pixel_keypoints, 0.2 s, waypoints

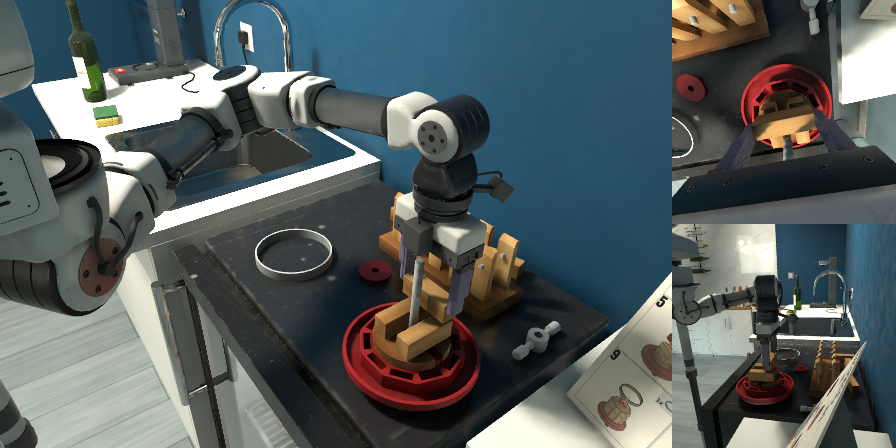R 126 84 671, 0 84 54, 57 44 -69, 79. Base. Camera 568, 0 -84 -54

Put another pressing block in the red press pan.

R600489508564571512621636502 B500500500
